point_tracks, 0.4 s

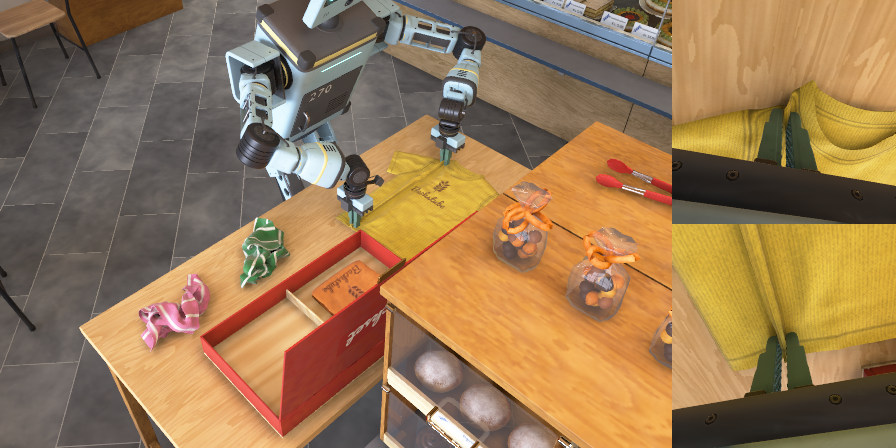R 59 -6 2050, 1 72 69, 68 50 -54, 8. L 376 -219 2261, 2 72 69, 68 50 -54, 6. Base. Camera 1433, -2 -72 -69
0: (354.1, 192.0, 1.967)
1: (350.8, 218.9, 2.057)
2: (356.9, 223.3, 2.043)
10: (447.6, 131.1, 2.178)
11: (447.0, 161.3, 2.254)
12: (441.1, 157.9, 2.268)
base: (0.000, 0.000, 0.000)

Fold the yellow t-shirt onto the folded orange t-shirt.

0: (354.3, 190.0, 1.962)
1: (351.4, 217.6, 2.050)
2: (356.1, 221.0, 2.039)
10: (448.1, 128.9, 2.173)
11: (446.7, 159.0, 2.250)
12: (441.8, 156.2, 2.262)
